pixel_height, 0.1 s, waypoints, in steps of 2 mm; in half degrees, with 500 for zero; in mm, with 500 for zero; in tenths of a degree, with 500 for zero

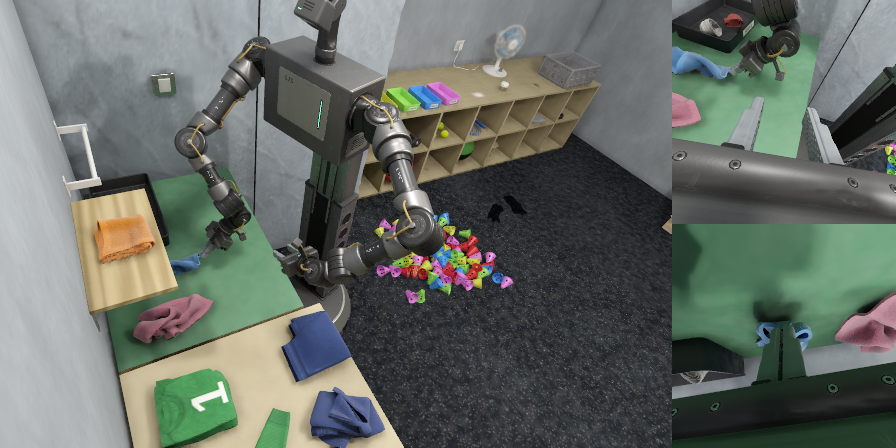R -312 1240 1051, -56 73 -39, 58 1 -82, 1. L -17 1020 910, -55 42 72, 79 0 61, 43. Base. Camera 2058, 10 69 72, 99 -15 0

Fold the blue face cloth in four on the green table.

R209247425506499489499 L282250519499500500500 B500500501
